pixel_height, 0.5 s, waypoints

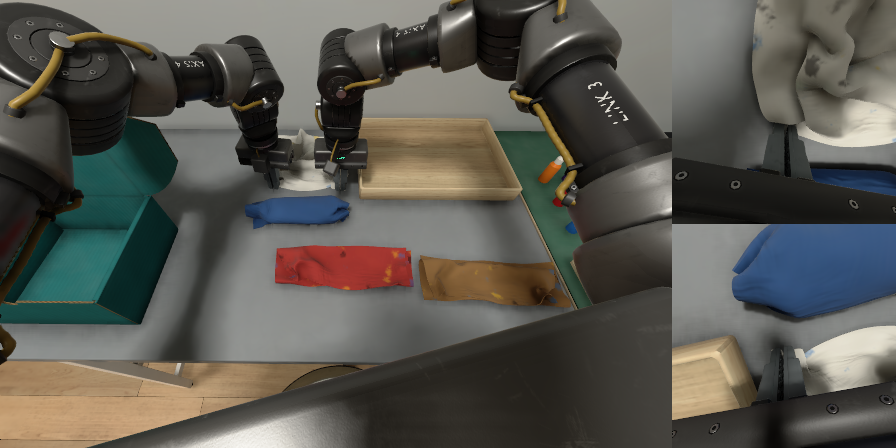R 10 501 467, 0 100 1, -100 0 1, 2. L -151 501 473, 0 100 1, 99 0 -15, 2. Base. Head -14 55. Camera 514, 0 82 57, 100 0 0

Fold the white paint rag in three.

R341184010499500499501 L274183011499500500502 B500500500
